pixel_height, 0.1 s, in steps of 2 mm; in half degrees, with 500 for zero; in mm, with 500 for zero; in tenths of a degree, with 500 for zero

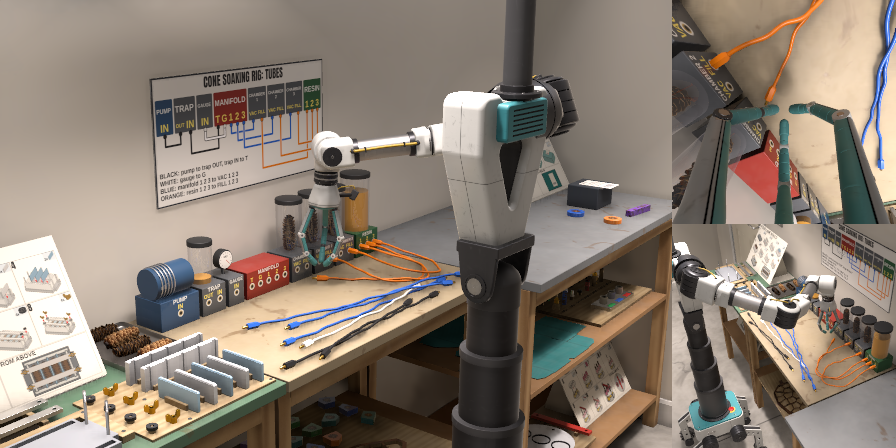R -40 719 2265, -7 100 1, -11 0 -99, 18, tips 0 -15 199, 13 8 199, -13 8 199. Base. Camera 1634, 0 26 96, 100 0 0

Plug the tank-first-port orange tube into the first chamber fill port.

R319260457500501500499t500500500i500500500m499501500 B500500500
